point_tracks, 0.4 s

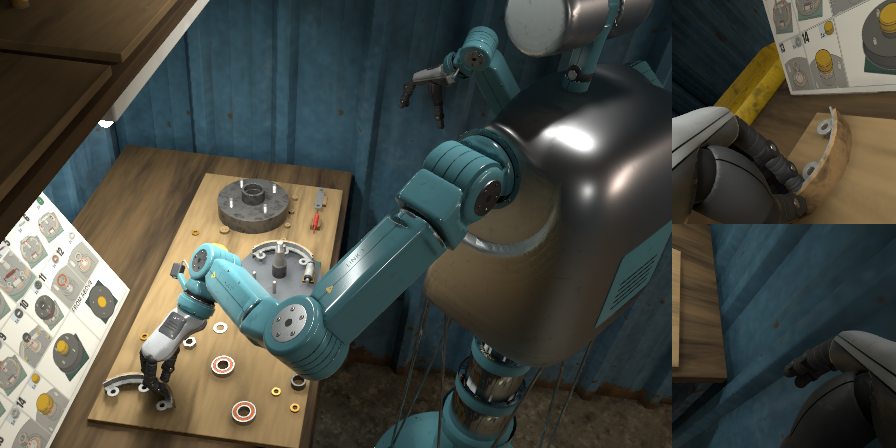R 200 -259 1465, -7 77 63, -65 -52 56, 96, tips 15 -12 123, 21 106 124, 4 106 125. L -305 270 1092, -17 85 50, 51 -36 78, 0, tips 15 -39 124, 22 -53 126, 5 -55 125. Base. Camera 962, 7 -77 -63
0: (429.5, 64.2, 1.390)
1: (439.3, 122.8, 1.433)
2: (403.1, 102.0, 1.497)
3: (0.015, -0.012, 0.123)
4: (0.021, 0.106, 0.124)
5: (0.004, 0.106, 0.125)
10: (162.0, 325.7, 1.032)
11: (164.0, 375.3, 1.100)
12: (155.5, 381.8, 1.084)
13: (0.015, -0.039, 0.124)
14: (0.022, -0.053, 0.126)
15: (0.005, -0.055, 0.125)
base: (0.000, 0.000, 0.000)

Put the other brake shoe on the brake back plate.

10: (163.4, 310.5, 1.018)
11: (166.7, 361.7, 1.087)
12: (157.3, 367.5, 1.072)
13: (0.019, -0.065, 0.112)
14: (0.020, -0.035, 0.117)
15: (0.005, -0.046, 0.120)
